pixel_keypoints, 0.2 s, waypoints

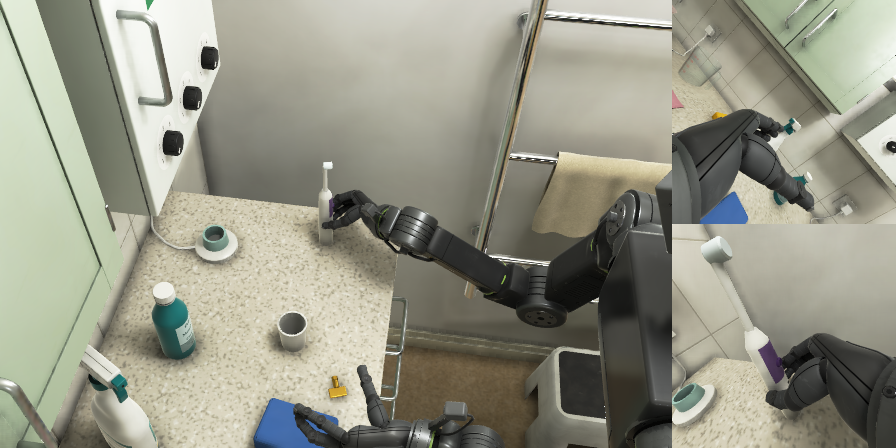R -15 -15 1439, -85 31 43, 5 -76 65, 25, tips 13 18 105, 17 55 106, 4 55 105, -10 53 102, -23 55 92. L -5 219 974, -57 -65 50, 82 -45 36, 81, tips 13 10 103, 18 -89 104, 3 -89 105, -11 -90 102, -24 -88 86. Camera 1155, 0 -65 -76

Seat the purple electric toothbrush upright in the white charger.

R546457500491495504492478497t500501500i500499500m500495500r500495500l500495500 L551855500526718500464779500
